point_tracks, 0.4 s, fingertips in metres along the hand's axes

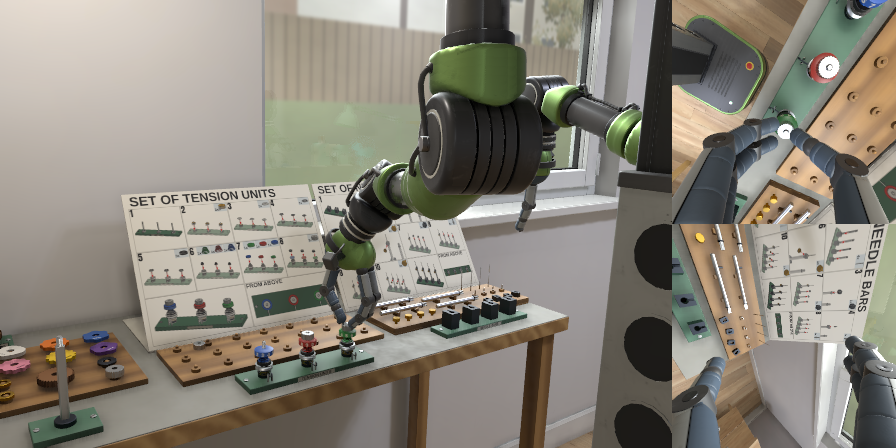R 355 -58 1241, -29 58 76, -39 -80 46, 126, tips 0 -75 146, 12 74 147, -12 74 147. L 22 158 1000, -1 98 18, -85 -10 51, 12, tips 0 15 146, 12 -14 146, -12 -13 147. Base. Camera 423, 2 -98 -19
0: (532.3, 158.4, 1.150)
1: (519.6, 223.2, 1.207)
2: (484.0, 170.1, 1.275)
3 thumb: (0.000, -0.075, 0.146)
4 index: (0.012, 0.074, 0.147)
5 middle: (-0.012, 0.074, 0.147)
10: (348.9, 247.0, 0.979)
11: (340.1, 313.5, 1.008)
12: (355.9, 316.8, 0.992)
13 thumb: (0.000, 0.015, 0.146)
14 index: (0.012, -0.014, 0.146)
15 middle: (-0.012, -0.013, 0.147)
base: (0.000, 0.000, 0.000)

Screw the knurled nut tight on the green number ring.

0: (532.3, 158.5, 1.151)
1: (519.6, 223.3, 1.208)
2: (484.1, 170.2, 1.276)
10: (348.4, 246.4, 0.981)
11: (338.5, 315.4, 0.997)
12: (355.2, 313.3, 1.009)
14 index: (0.012, -0.013, 0.146)
